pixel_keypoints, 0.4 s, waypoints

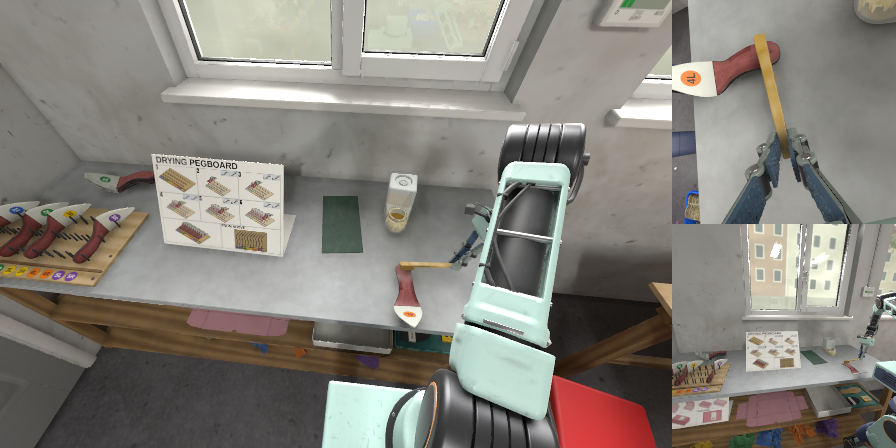R 370 117 840, -39 72 57, 3 -61 79, 13. Base. Head 6 49. Camera 761, 0 -66 -75

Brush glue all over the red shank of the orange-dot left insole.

R646496470620543481617535472 B500500500 E499500
